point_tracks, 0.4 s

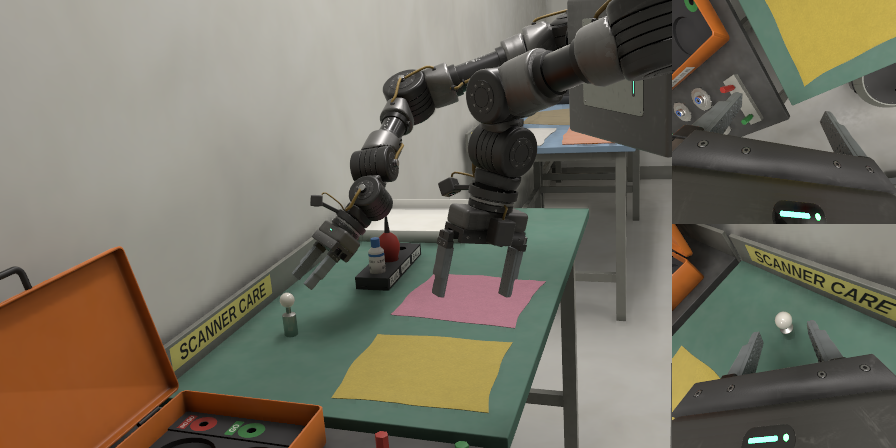R -62 107 1563, -64 76 -8, -37 -21 90, 63. L 202 94 1143, -16 96 22, 89 4 45, 110. Base. Camera 625, -10 -96 -27
0: (342.3, 230.8, 1.573)
1: (311.1, 282.1, 1.525)
2: (297.4, 270.9, 1.600)
10: (488.8, 207.9, 1.117)
11: (507.5, 287.1, 1.173)
12: (435.7, 286.6, 1.114)
base: (0.000, 0.000, 0.000)

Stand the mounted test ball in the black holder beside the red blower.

0: (328.7, 247.3, 1.569)
1: (296.7, 299.0, 1.521)
2: (283.6, 286.9, 1.596)
10: (488.7, 207.9, 1.117)
11: (507.4, 287.0, 1.173)
12: (435.6, 286.6, 1.114)
